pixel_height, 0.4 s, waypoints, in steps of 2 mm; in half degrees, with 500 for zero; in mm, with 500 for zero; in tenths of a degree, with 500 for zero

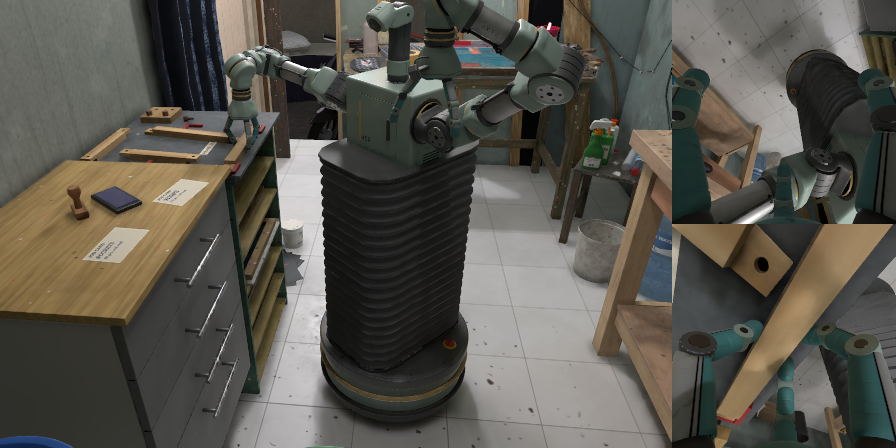R -309 659 1645, -3 100 0, 99 3 -12, 38, tips 0 -31 147, 20 14 144, -21 14 144. L 196 389 1088, 0 100 0, -99 0 15, 142, tips 0 82 147, 71 -41 147, -71 -41 147. Base. Camera 1599, -1 51 86, 100 2 0

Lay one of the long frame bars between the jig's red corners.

R244143470500500500525t500491500i515506502m485506502 L433117605 B500500500
